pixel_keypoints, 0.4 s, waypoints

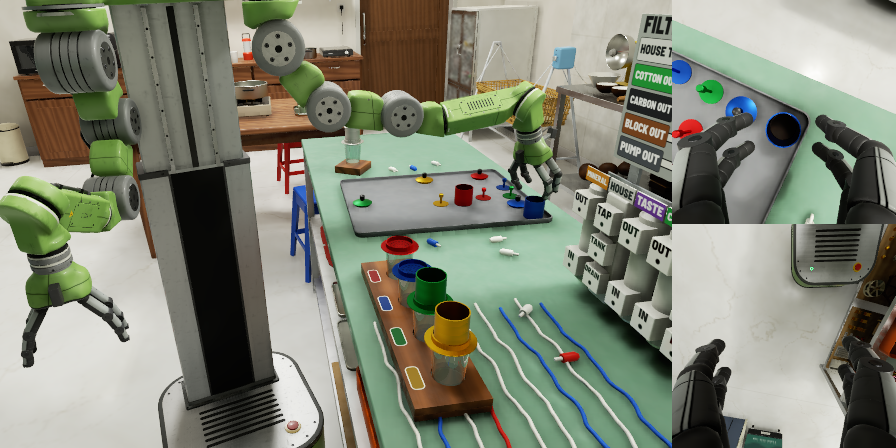R -445 201 845, 4 91 42, 92 -20 34, 126, tips 18 -74 147, 18 74 147, -18 74 147, -18 -74 147. L 538 -100 1314, 33 77 54, 49 35 -80, 69, tips 18 42 146, 18 -42 146, -18 -43 146, -18 43 147. Base. Camera 579, -4 -91 -42

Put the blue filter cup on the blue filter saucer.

R223584500195691500288655500 L692396507707457514687447499t500486500i500514500m500514500r500487500
